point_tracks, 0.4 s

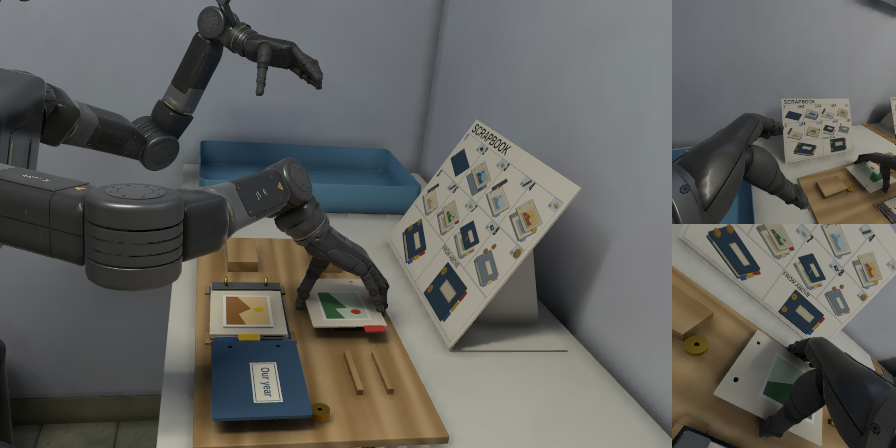R 7 125 1057, -7 93 36, 98 1 18, 96, tips 15 -17 121, 21 109 123, 4 101 125, -13 106 122, -28 99 105. L -94 -279 1341, 26 88 -39, -97 24 -10, 96, tips 15 12 123, 21 -106 124, 4 -106 125, -13 -107 122, -28 -104 102. Base. Camera 521, 10 -93 -36
0: (345.6, 232.0, 1.013)
1: (302.8, 303.3, 1.047)
2: (375.5, 302.2, 1.068)
3: (0.015, -0.017, 0.121)
4: (0.021, 0.109, 0.123)
5: (0.004, 0.101, 0.125)
6: (-0.013, 0.106, 0.122)
7: (-0.028, 0.099, 0.105)
10: (274.0, 36.1, 1.388)
11: (259.1, 89.3, 1.335)
12: (315.9, 76.5, 1.347)
13: (0.015, 0.012, 0.123)
14: (0.021, -0.106, 0.124)
15: (0.004, -0.106, 0.125)
16: (-0.013, -0.107, 0.122)
17: (-0.028, -0.104, 0.102)
base: (0.000, 0.000, 0.000)

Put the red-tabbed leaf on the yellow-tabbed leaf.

0: (345.5, 229.6, 1.012)
1: (304.1, 301.0, 1.046)
2: (374.2, 300.0, 1.066)
3: (0.014, -0.013, 0.122)
4: (0.022, 0.103, 0.125)
5: (0.004, 0.099, 0.125)
6: (-0.013, 0.105, 0.122)
10: (273.8, 35.9, 1.388)
11: (258.9, 89.1, 1.335)
12: (315.7, 76.3, 1.347)
